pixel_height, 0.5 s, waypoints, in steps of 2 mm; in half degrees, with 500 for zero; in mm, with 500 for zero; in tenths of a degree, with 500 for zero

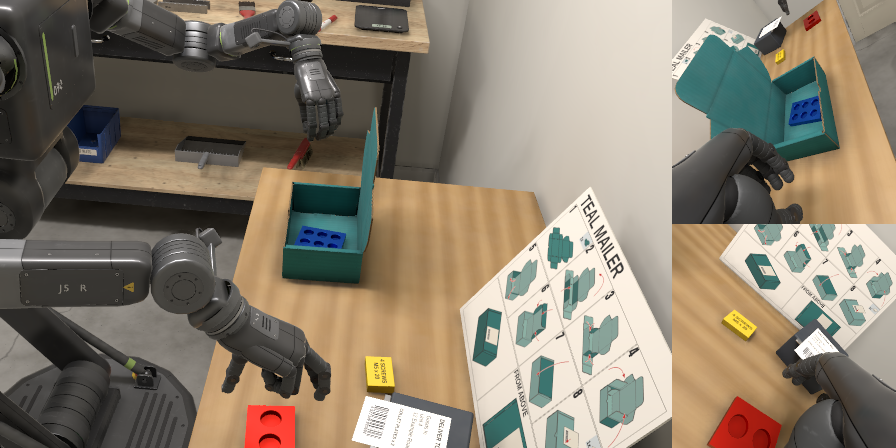R -26 691 639, 1 100 1, 100 -1 4, 96, tips 16 -11 123, 24 105 125, 6 106 126, -10 40 66, -22 39 59. L -1 655 1291, 5 100 0, -38 2 92, 22, tips 15 -28 124, 21 -65 125, 4 -66 125, -13 -65 122, -28 -68 109. Base. Camera 1637, 4 56 83, 100 -8 0

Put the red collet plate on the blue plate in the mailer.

R272420439500501500494t499506501i500494501m500496500r500500500l500500500 L309130491500500500499t500499500i500500500m500500500l500500500 B500500500
